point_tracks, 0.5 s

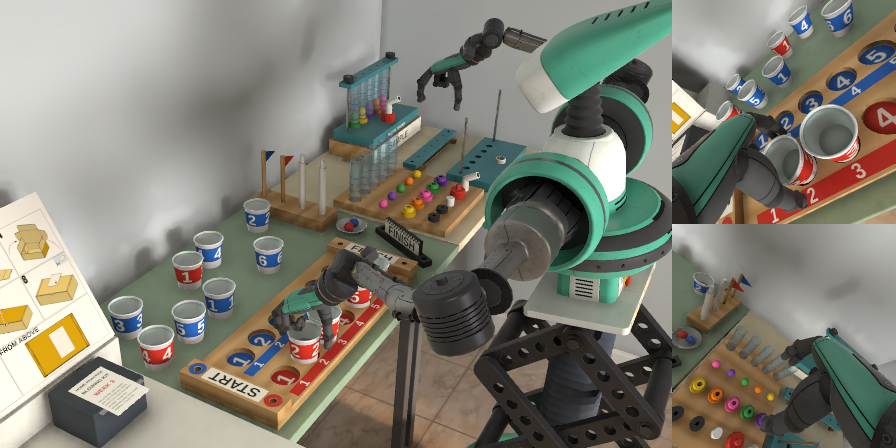R 263 -313 1992, -7 86 51, -87 -30 39, 82, tips 15 -1 124, 24 95 125, 6 95 126, -10 41 66, -22 39 60. L -59 216 1520, -4 88 47, 87 26 -42, 82, tips 15 2 124, 24 -95 125, 6 -95 125, -10 -41 64, -21 -39 59. Base. Camera 998, 2 -87 -49
0: (444.8, 54.7, 1.930)
1: (456.7, 105.0, 1.972)
2: (420.0, 95.4, 2.012)
3: (0.015, -0.001, 0.124)
4: (0.024, 0.095, 0.125)
5: (0.006, 0.095, 0.126)
6: (-0.010, 0.041, 0.066)
7: (-0.022, 0.039, 0.060)
10: (306.0, 282.2, 1.463)
11: (327.6, 342.7, 1.498)
12: (282.9, 325.9, 1.541)
13: (0.015, 0.002, 0.124)
14: (0.024, -0.095, 0.125)
15: (0.006, -0.095, 0.125)
16: (-0.010, -0.041, 0.064)
17: (-0.021, -0.039, 0.059)
base: (0.000, 0.000, 0.000)

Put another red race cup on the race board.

0: (444.7, 54.7, 1.930)
1: (456.7, 105.1, 1.972)
2: (419.9, 95.4, 2.012)
4: (0.024, 0.095, 0.126)
6: (-0.010, 0.041, 0.065)
7: (-0.021, 0.039, 0.060)
10: (295.7, 265.9, 1.445)
11: (318.2, 327.3, 1.481)
12: (272.4, 311.3, 1.522)
13: (0.015, 0.003, 0.124)
14: (0.023, -0.096, 0.125)
16: (-0.010, -0.040, 0.065)
